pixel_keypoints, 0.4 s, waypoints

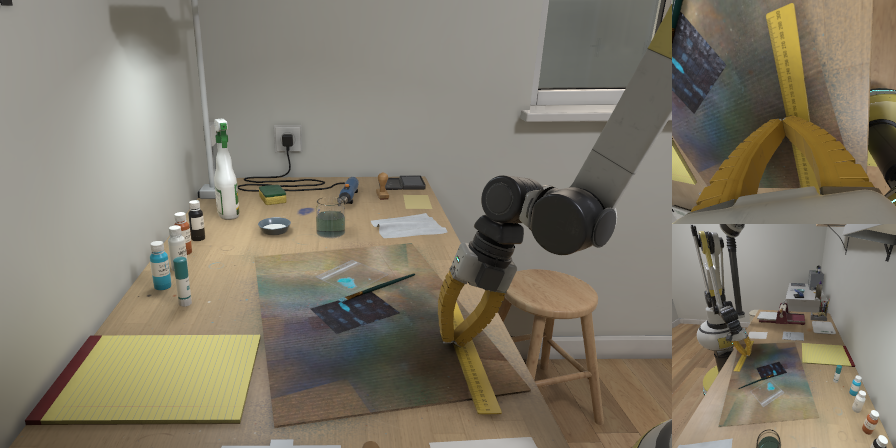R 194 195 907, -29 89 35, 96 27 10, 0. Camera 1287, -1 -93 -36

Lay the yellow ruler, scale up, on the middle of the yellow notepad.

R637575520605662519618667519
